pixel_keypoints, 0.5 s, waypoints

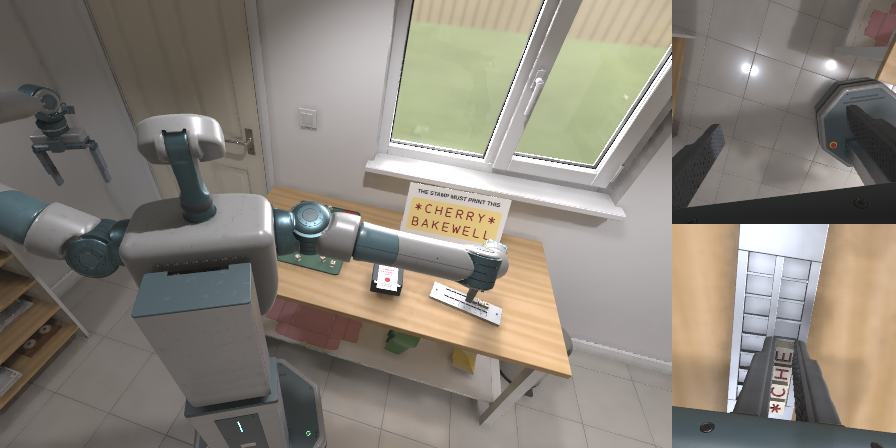R 520 282 1311, -4 74 68, 47 -58 66, 18. L -807 -143 1080, -4 74 67, 98 -9 16, 128. Base. Camera 1112, 4 -74 -67

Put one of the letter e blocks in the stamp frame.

R642579502631614499633600505 L230382500274429500223434500 B500500500
